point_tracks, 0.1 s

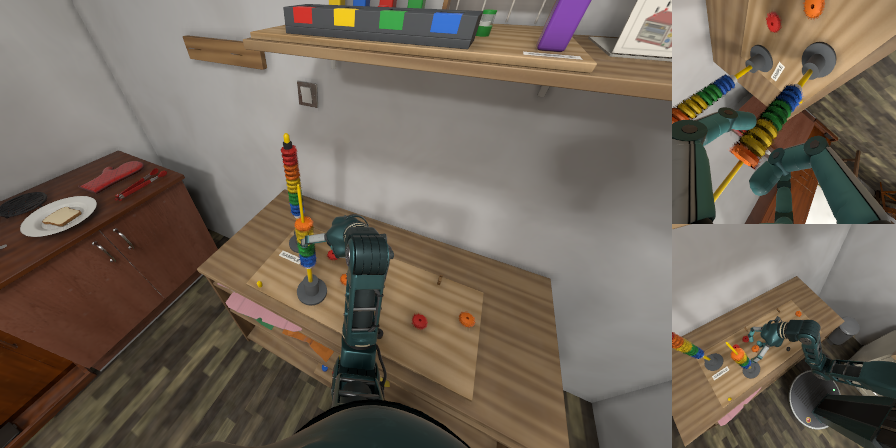R -26 57 657, -47 26 84, -41 78 -47, 64, tips 0 -44 144, -19 -11 99, -49 28 152. Base. Head 23 45. Camera 831, 0 -71 -70
0: (348.6, 234.8, 0.556)
1: (331.6, 231.8, 0.677)
2: (318.0, 258.1, 0.638)
3: (0.000, -0.044, 0.144)
4: (-0.019, -0.011, 0.099)
5: (-0.049, 0.028, 0.152)
base: (0.000, 0.000, 0.000)
head: (0.408, 0.780)

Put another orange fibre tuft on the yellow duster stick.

0: (362.8, 250.1, 0.567)
1: (348.6, 242.9, 0.691)
2: (332.6, 267.9, 0.657)
4: (-0.018, -0.011, 0.099)
